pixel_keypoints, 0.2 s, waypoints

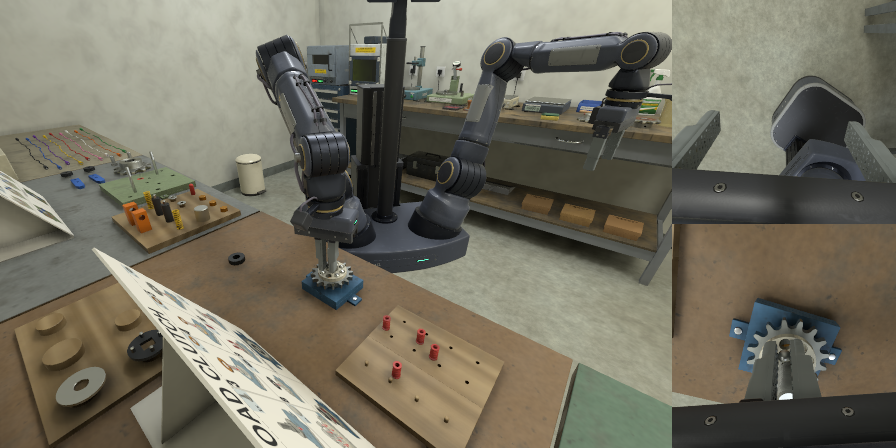R -17 80 628, 2 87 49, -94 -15 29, 10. L 623 -153 745, 2 87 49, -79 31 -52, 110. Base. Camera 464, -1 -87 -49

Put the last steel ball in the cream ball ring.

R489482503496563504485559501 L782322500 B500500500
